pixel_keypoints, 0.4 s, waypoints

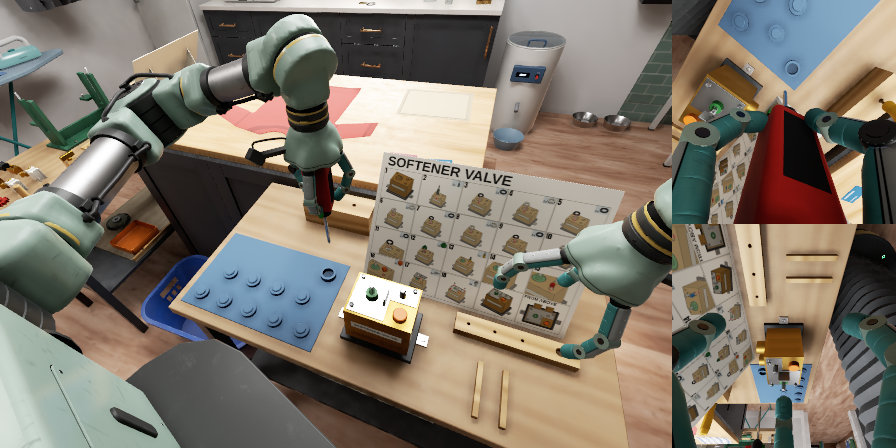R 288 106 438, -18 60 78, -79 39 -48, 109, tips 0 -63 147, 55 32 147, -54 31 146. L -27 -46 576, 8 69 72, -75 -44 50, 39, tips 0 29 146, 21 -12 146, -25 -16 146. Base. Camera 651, -8 -69 -72

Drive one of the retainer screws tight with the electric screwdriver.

R786547500729582500685653500t500500500i500500500m500500500 L556407356540493373565508384t500477490i473516483m527519484 B500500500
